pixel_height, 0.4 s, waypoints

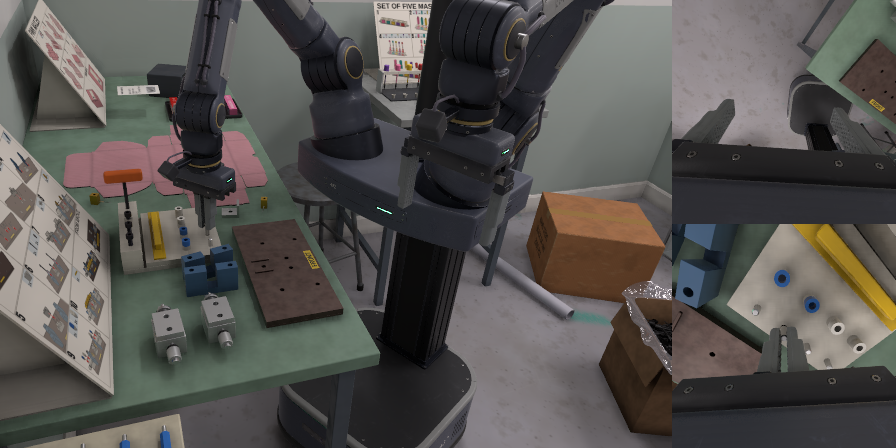R -211 584 930, 0 100 0, -90 0 43, 6. L 162 346 602, 0 100 0, -75 0 66, 110. Base. Camera 633, 4 52 85, 100 -7 0

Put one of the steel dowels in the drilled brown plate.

R231218076500500500494 L444214287500500500500 B500500500
